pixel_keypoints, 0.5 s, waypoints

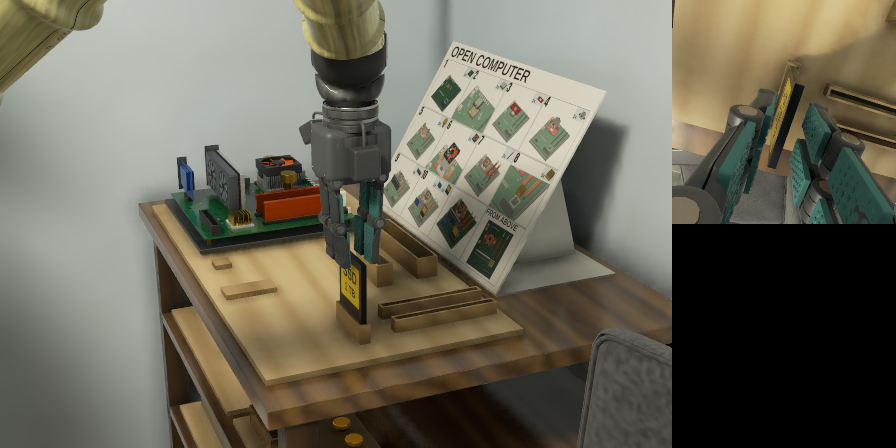R 19 25 1149, 2 94 35, 93 -14 34, 23. Camera 544, -1 -94 -35

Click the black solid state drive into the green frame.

R514426510499573510532564510
